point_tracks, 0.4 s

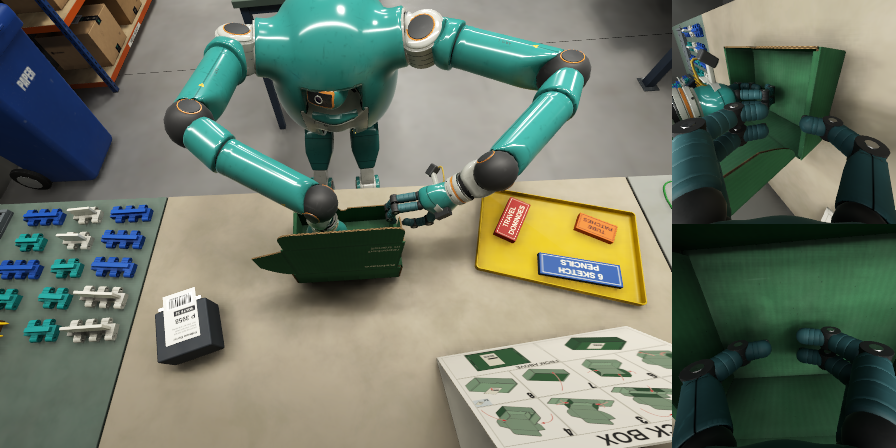R -10 67 825, 9 45 89, 100 -6 -7, 24, tips 0 -21 129, 12 20 130, -12 20 130. L 139 -8 740, -64 37 67, 77 27 58, 30, tips 0 24 130, 12 -23 131, -12 -23 130. Base. Camera 785, -9 -45 -89
0: (325.5, 228.9, 0.718)
1: (322.4, 249.8, 0.827)
2: (339.6, 248.8, 0.823)
3: (0.000, -0.021, 0.129)
4: (0.012, 0.020, 0.130)
5: (-0.012, 0.020, 0.130)
10: (440.4, 197.3, 0.659)
11: (402.6, 222.5, 0.755)
12: (388.1, 216.5, 0.726)
13: (0.000, 0.024, 0.130)
14: (0.012, -0.023, 0.131)
15: (-0.012, -0.023, 0.130)
base: (0.000, 0.000, 0.000)

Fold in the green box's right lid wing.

0: (300.4, 207.8, 0.664)
1: (305.6, 233.4, 0.773)
2: (325.9, 230.9, 0.764)
3: (0.000, -0.024, 0.129)
4: (0.012, 0.023, 0.130)
5: (-0.012, 0.023, 0.130)
10: (419.2, 192.4, 0.656)
11: (392.9, 219.7, 0.760)
12: (375.2, 215.5, 0.739)
14: (0.012, -0.023, 0.130)
